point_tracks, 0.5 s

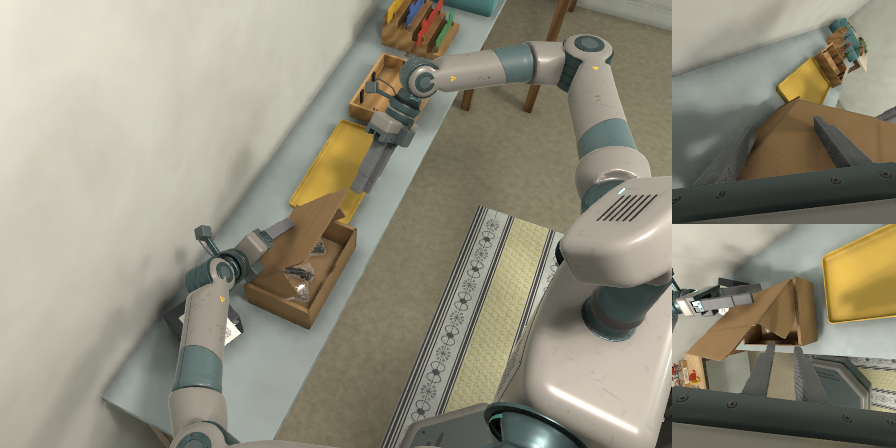R 57 -81 1352, -44 83 34, 54 -6 84, 29. L -138 32 1370, 36 -27 89, 64 -62 -44, 93. Camera 1242, 0 -58 -82
0: (386.9, 136.8, 1.312)
1: (355.4, 185.7, 1.332)
2: (366.7, 185.5, 1.373)
10: (245.8, 255.2, 1.263)
11: (287.9, 221.7, 1.345)
12: (257.1, 253.3, 1.395)

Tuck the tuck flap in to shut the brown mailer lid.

0: (381.5, 132.7, 1.337)
1: (351.0, 179.3, 1.314)
2: (365.0, 187.7, 1.355)
10: (245.8, 255.2, 1.263)
11: (288.0, 221.9, 1.345)
12: (257.1, 253.4, 1.395)
